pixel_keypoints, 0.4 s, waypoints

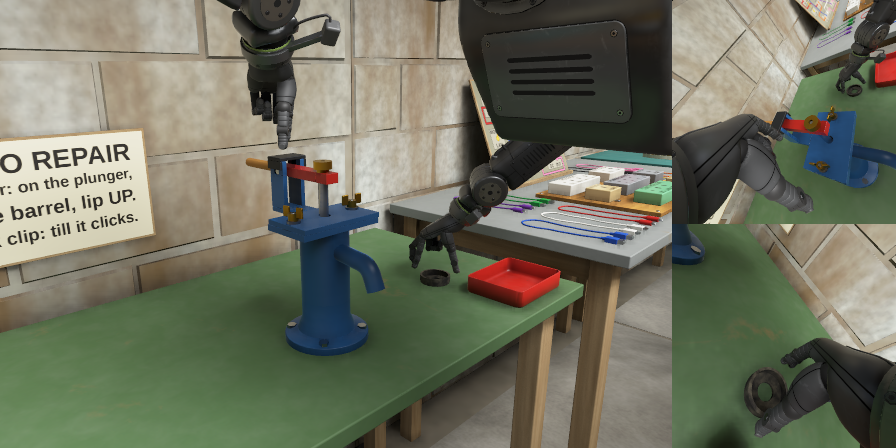R 207 86 1079, 2 96 28, -88 -11 45, 76, tips 12 -6 105, 20 81 107, 5 85 105, -8 34 55, -18 33 50. L -72 -121 716, 1 96 28, 4 28 -96, 53, tips 13 6 104, 13 -84 105, 6 -36 62, -8 -34 55, -18 -33 50. Base. Camera 414, -2 -96 -27

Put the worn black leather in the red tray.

R599477501621565500573554502t500500500i501504499m500500500r500501498l499500499 L387236384388394377399381399t500505499i500496499m500500499r500500499l501500500 B500500500
